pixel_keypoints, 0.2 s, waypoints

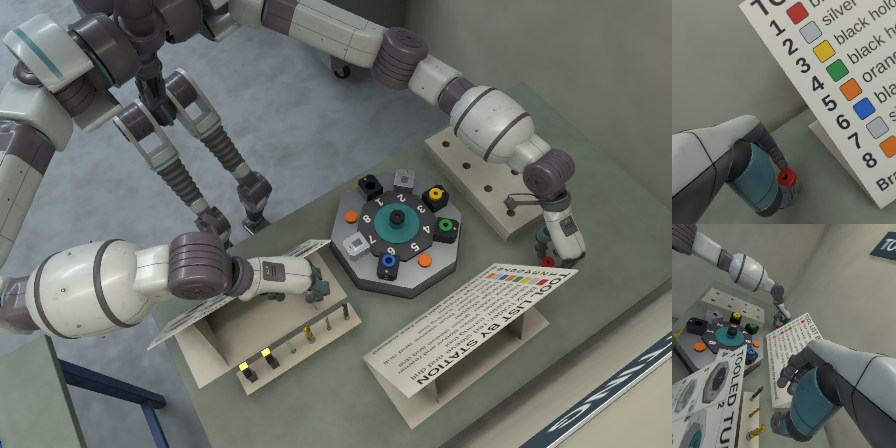R -80 134 923, 8 46 88, 99 -12 -3, 38, tips 21 29 154, 34 87 154, 9 87 154. L 528 92 1171, 10 50 86, -51 -72 48, 14, tips 21 -32 153, 24 -79 155, 9 -54 85. Base. Camera 1164, -7 -46 -89

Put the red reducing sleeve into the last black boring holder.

R447566499442604499474598499t500500500i500501500 L733503460712537461719546466t501488497i502511497m500500495 B500500500
